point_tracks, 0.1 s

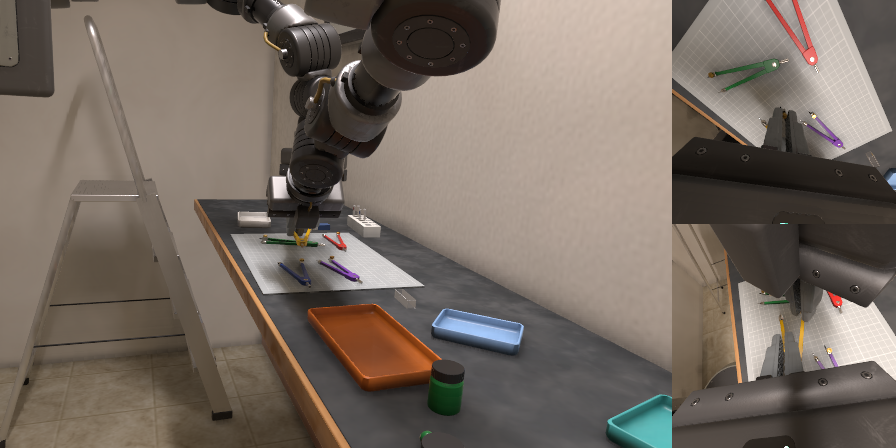R -68 6 886, -22 49 84, 97 1 25, 5. L -45 -8 932, -6 98 21, 84 17 -52, 7. Base. Camera 257, 6 -98 -21
0: (306.5, 187.7, 0.785)
1: (286.9, 226.9, 0.883)
2: (301.5, 226.9, 0.889)
10: (313.0, 149.9, 0.907)
11: (315.5, 219.8, 0.925)
12: (303.1, 217.3, 0.939)
base: (0.000, 0.000, 0.000)

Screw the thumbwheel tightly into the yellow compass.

0: (306.6, 188.0, 0.785)
1: (288.2, 227.2, 0.884)
2: (300.0, 227.2, 0.889)
10: (312.8, 150.5, 0.908)
11: (311.1, 220.3, 0.924)
12: (306.9, 217.9, 0.942)
